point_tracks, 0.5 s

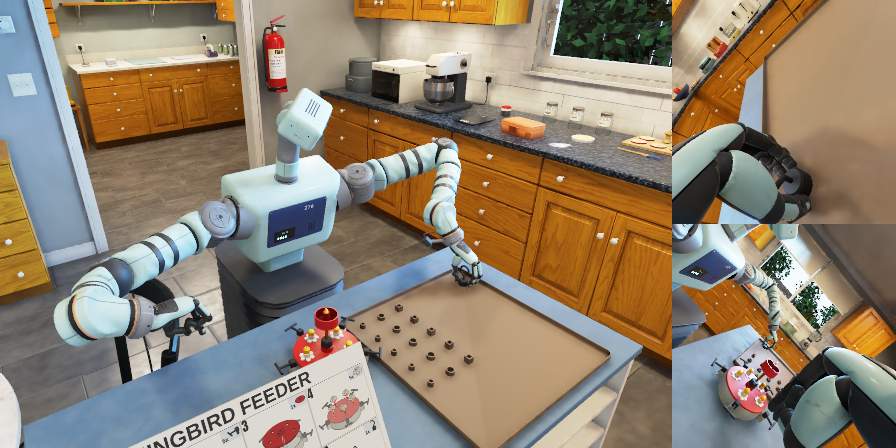R -248 197 841, 35 70 63, 74 -62 27, 0, tips 18 37 68, 14 40 105, 5 37 63. L 365 159 1308, 1 89 45, -82 -25 52, 26, tips 13 -19 105, 20 -58 105, 6 -57 106. Base. Camera 752, -1 -89 -45
0: (160.9, 291.0, 0.766)
1: (195.2, 334.3, 0.839)
2: (204.1, 326.8, 0.844)
3: (0.018, 0.037, 0.068)
4: (0.014, 0.040, 0.105)
5: (0.005, 0.037, 0.063)
10: (468.2, 242.0, 1.254)
11: (455.6, 276.5, 1.319)
12: (471.1, 281.5, 1.296)
13: (0.013, -0.019, 0.105)
14: (0.020, -0.058, 0.105)
15: (0.006, -0.057, 0.106)
base: (0.000, 0.000, 0.000)

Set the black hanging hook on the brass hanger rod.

0: (160.9, 290.9, 0.766)
1: (195.1, 334.2, 0.839)
2: (204.1, 326.8, 0.844)
3: (0.018, 0.037, 0.067)
4: (0.014, 0.040, 0.104)
10: (468.2, 242.0, 1.254)
11: (459.0, 277.6, 1.314)
12: (467.6, 280.3, 1.301)
13: (0.013, -0.025, 0.103)
14: (0.020, -0.053, 0.105)
15: (0.005, -0.051, 0.104)
